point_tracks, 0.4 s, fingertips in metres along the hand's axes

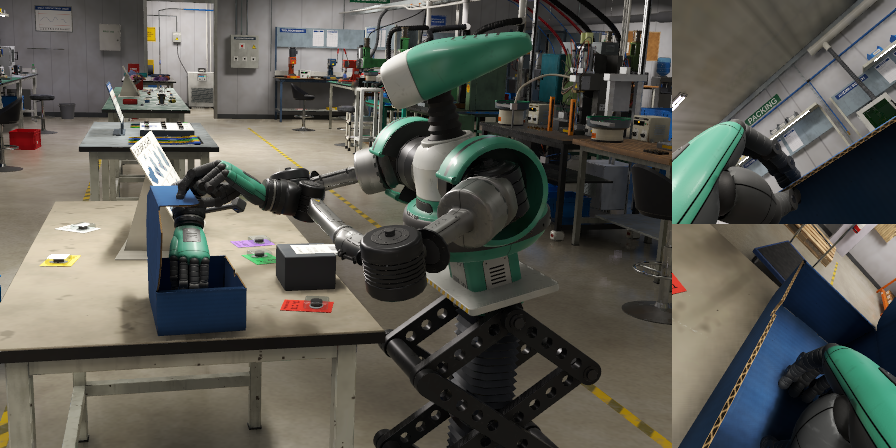R -273 142 1621, -7 98 19, 24 20 -95, 49, tips 14 16 124, 20 81 125, 4 80 125, -13 81 121, -28 83 109. L -267 -45 1479, -87 46 -16, 40 86 31, 4, tips 16 -38 124, 25 -56 126, 10 -58 127, -10 -43 56, -22 -42 51. Base. Camera 494, 3 -98 -20
0: (198.0, 235.4, 1.598)
1: (194.5, 290.2, 1.654)
2: (197.3, 300.2, 1.588)
3 thumb: (0.014, 0.016, 0.124)
4 index: (0.020, 0.081, 0.125)
5 middle: (0.004, 0.080, 0.125)
6 ring: (-0.013, 0.081, 0.121)
7 little: (-0.028, 0.083, 0.109)
10: (245.6, 167.8, 1.498)
11: (189.1, 203.8, 1.483)
12: (183.0, 192.2, 1.476)
13 thumb: (0.016, -0.038, 0.124)
14 index: (0.025, -0.056, 0.126)
15 middle: (0.010, -0.058, 0.127)
16 ring: (-0.010, -0.043, 0.056)
17 little: (-0.022, -0.042, 0.051)
base: (0.000, 0.000, 0.000)

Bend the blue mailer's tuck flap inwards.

0: (196.7, 246.0, 1.604)
1: (193.8, 299.4, 1.662)
2: (196.6, 310.6, 1.596)
3 thumb: (0.015, 0.015, 0.125)
4 index: (0.021, 0.080, 0.125)
6 ring: (-0.013, 0.080, 0.121)
7 little: (-0.027, 0.083, 0.109)
10: (242.2, 180.7, 1.504)
11: (188.3, 220.8, 1.491)
12: (178.8, 203.8, 1.480)
13 thumb: (0.015, -0.029, 0.124)
14 index: (0.025, -0.065, 0.125)
15 middle: (0.010, -0.067, 0.125)
16 ring: (-0.010, -0.042, 0.060)
17 little: (-0.021, -0.040, 0.053)
